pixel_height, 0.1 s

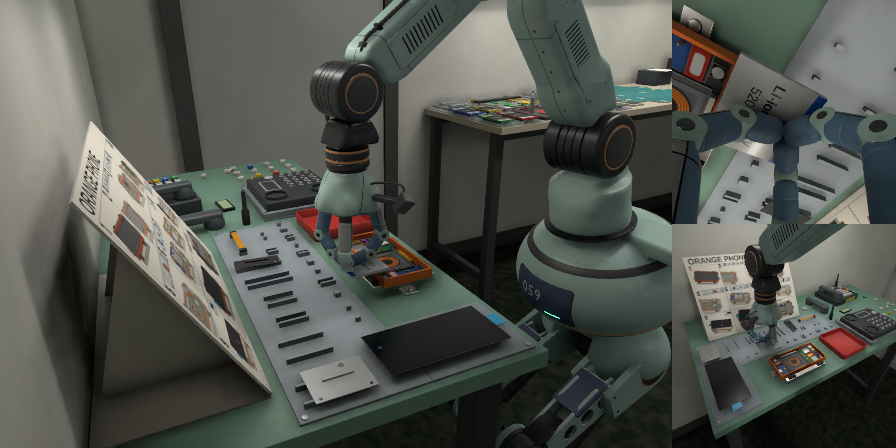R 6 339 657, -1 100 -1, -92 -1 -39, 1, tips 0 -10 132, 7 5 132, -6 5 131. Base. Camera 394, -2 38 92, 100 4 0

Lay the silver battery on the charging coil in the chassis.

R364252055501500499499t500507496i494495494m507494494 B500500500
